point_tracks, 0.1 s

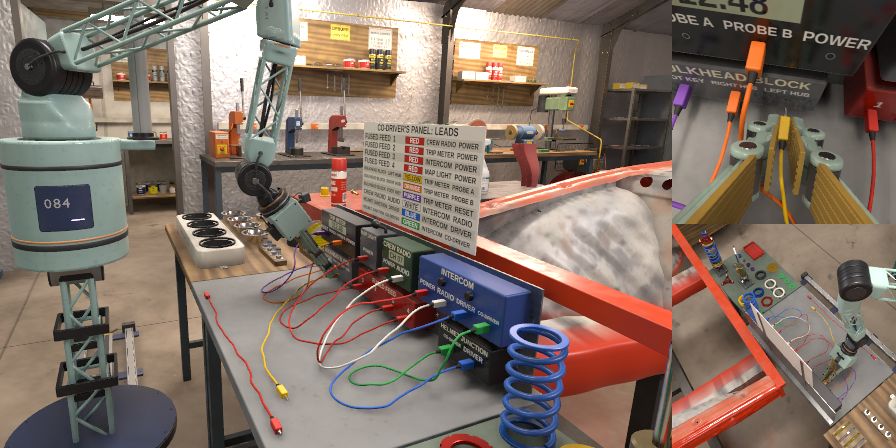R -22 124 1318, 54 72 43, 41 22 -88, 11. Camera 483, 1 -97 -23
0: (302.4, 237.2, 1.266)
1: (324.9, 265.9, 1.332)
2: (329.2, 269.2, 1.305)

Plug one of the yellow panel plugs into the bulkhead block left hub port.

0: (302.6, 237.3, 1.268)
1: (325.8, 266.5, 1.329)
2: (328.6, 268.7, 1.311)
